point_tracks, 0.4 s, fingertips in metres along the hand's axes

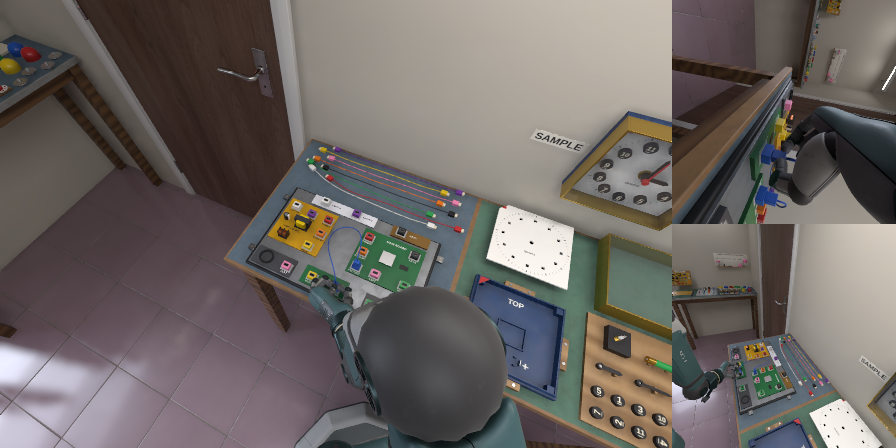R 1 136 753, 29 -36 89, -91 -40 13, 3, tips 17 34 107, 18 58 109, 7 45 63. Base. Head 77 58. Camera 742, 0 -52 -85
0: (318.1, 311.6, 0.646)
1: (339.7, 282.8, 0.751)
2: (330.9, 278.7, 0.754)
3 thumb: (0.017, 0.034, 0.107)
4 index: (0.018, 0.058, 0.109)
5 middle: (0.007, 0.045, 0.063)
base: (0.000, 0.000, 0.000)
head: (1.350, 1.019)

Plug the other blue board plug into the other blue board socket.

0: (318.1, 310.0, 0.640)
1: (341.1, 281.7, 0.744)
2: (329.7, 276.4, 0.748)
3 thumb: (0.017, 0.030, 0.107)
4 index: (0.018, 0.063, 0.109)
5 middle: (0.007, 0.044, 0.065)
head: (1.348, 1.019)
